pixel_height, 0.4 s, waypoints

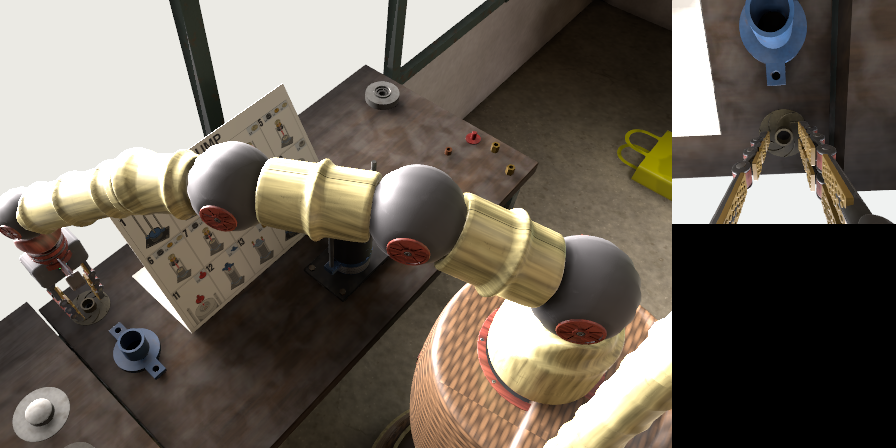R -492 1027 571, 0 100 0, -68 0 -74, 42. Base. Camera 1060, 0 81 59, 100 1 0

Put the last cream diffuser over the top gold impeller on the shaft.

R084300029500500500460 B500500500
